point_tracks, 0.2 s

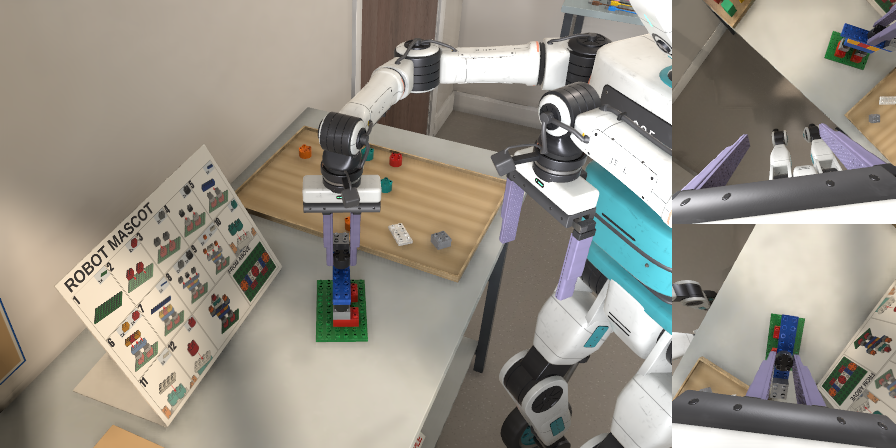R 10 59 1304, 0 78 63, -100 1 -1, 30. L 299 56 1085, 0 78 63, -42 -57 71, 128. Base. Camera 1001, 0 -78 -63
0: (340.7, 202.7, 1.228)
1: (354.5, 255.8, 1.304)
2: (326.6, 256.0, 1.303)
10: (548.8, 196.0, 1.010)
11: (505.3, 231.7, 1.138)
12: (566.1, 291.5, 1.033)
base: (0.000, 0.000, 0.000)

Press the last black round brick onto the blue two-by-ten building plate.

0: (340.8, 205.7, 1.232)
1: (346.1, 258.4, 1.308)
2: (334.9, 258.5, 1.308)
10: (548.9, 195.9, 1.010)
11: (505.4, 231.7, 1.138)
12: (566.2, 291.5, 1.033)
